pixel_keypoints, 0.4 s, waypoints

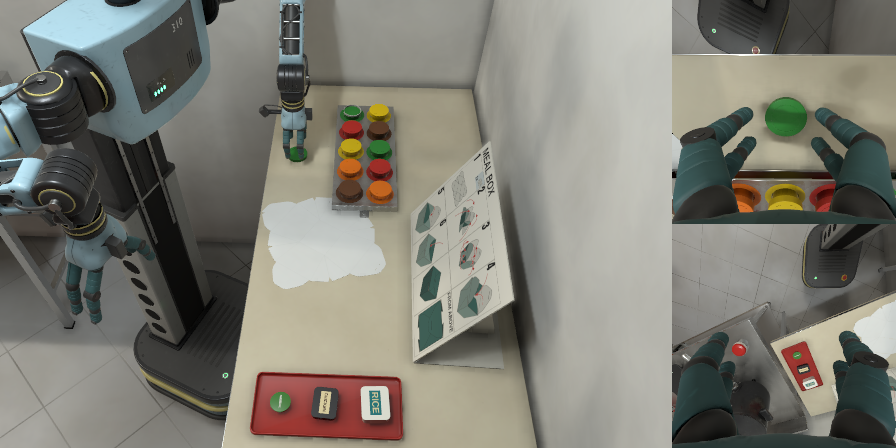R -353 88 920, 0 65 76, 44 -69 58, 112, tips 19 -66 131, 19 66 131, -19 66 131, -19 -66 131. L -112 -222 1612, 0 65 76, 4 -76 65, 64, tips 19 40 131, 19 -40 131, -19 -40 131, -19 40 131. Base. Camera 1134, 0 -64 -76

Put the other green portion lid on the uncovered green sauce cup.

R255510500 L458339512460375509459402513t500495500i500505500m500505500r500495500 B500500500
